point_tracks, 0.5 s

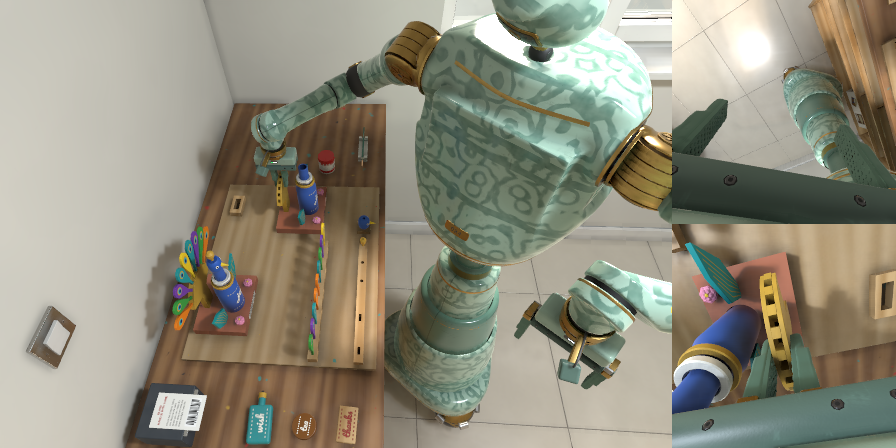R -160 -123 1319, 5 60 80, -100 -2 8, 15. L 358 216 740, 5 60 80, -70 -55 45, 110. Base. Camera 1126, -5 -60 -80
0: (273.8, 151.4, 1.223)
1: (286.2, 181.2, 1.318)
2: (274.6, 181.0, 1.321)
10: (581.1, 323.6, 0.644)
11: (517.7, 328.3, 0.770)
12: (590.8, 382.2, 0.711)
base: (0.000, 0.000, 0.000)

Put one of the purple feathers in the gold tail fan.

0: (273.7, 149.9, 1.219)
1: (288.8, 180.1, 1.313)
2: (272.0, 179.8, 1.317)
10: (581.0, 323.7, 0.644)
11: (517.6, 328.4, 0.770)
12: (590.6, 382.3, 0.711)
